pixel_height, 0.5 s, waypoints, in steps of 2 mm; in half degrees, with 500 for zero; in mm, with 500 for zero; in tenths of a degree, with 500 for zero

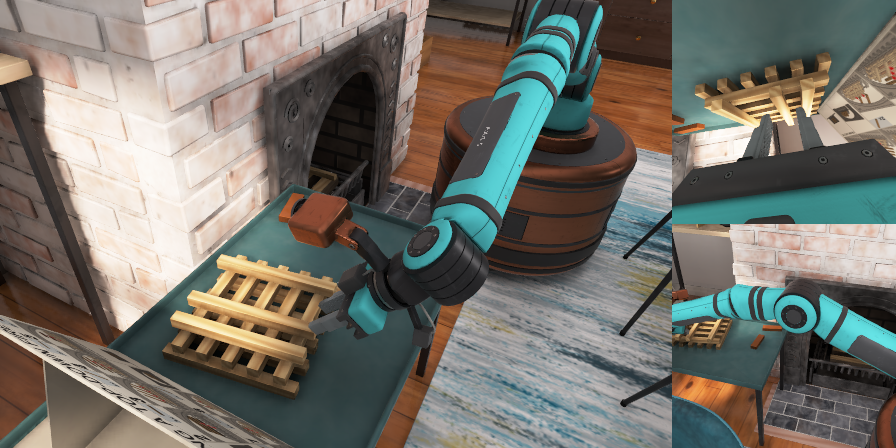R -1 547 490, -67 71 23, -31 1 -95, 34. Base. Camera 1100, 2 60 80, 100 -3 0

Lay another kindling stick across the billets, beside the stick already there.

R290312263499500501500 B500500500
